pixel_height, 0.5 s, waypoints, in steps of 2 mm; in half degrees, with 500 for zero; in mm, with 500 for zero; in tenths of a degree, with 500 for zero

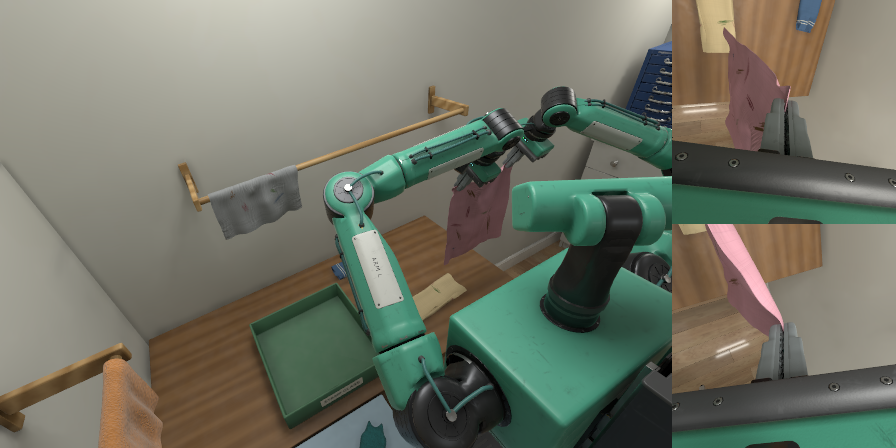R 444 506 890, -23 88 42, -41 -48 78, 2. L 276 504 793, -21 88 41, -41 -47 79, 2. Base. Camera 1730, -8 60 80, 99 13 0

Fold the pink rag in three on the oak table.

R490168592505500503501 L447187598505500502501 B500500500
